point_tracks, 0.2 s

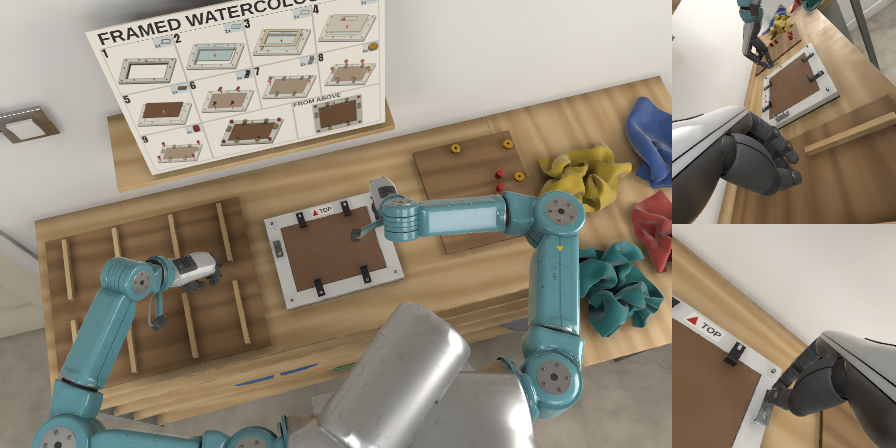R 92 -31 1386, 0 36 93, -12 -93 36, 0, tips 15 41 124, 17 52 125, 7 45 63. L -267 118 1294, 0 35 94, -81 54 -21, 5, tips 15 -37 125, 24 -57 125, 6 -57 126. Base. Camera 2159, 0 -36 -93
0: (381.1, 185.9, 1.274)
1: (377.8, 212.9, 1.382)
2: (376.5, 204.5, 1.389)
3: (0.015, 0.041, 0.124)
4: (0.017, 0.052, 0.125)
5: (0.007, 0.045, 0.063)
10: (192.2, 263.3, 1.182)
11: (199.2, 284.1, 1.291)
12: (209.9, 277.1, 1.297)
13: (0.015, -0.037, 0.125)
14: (0.024, -0.057, 0.125)
15: (0.006, -0.057, 0.126)
base: (0.000, 0.000, 0.000)

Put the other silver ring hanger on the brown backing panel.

0: (374.7, 192.1, 1.274)
1: (377.3, 215.2, 1.385)
2: (375.5, 206.8, 1.391)
3: (0.016, 0.052, 0.121)
4: (0.018, 0.043, 0.122)
10: (192.1, 263.3, 1.182)
11: (199.2, 284.1, 1.291)
12: (209.8, 277.1, 1.297)
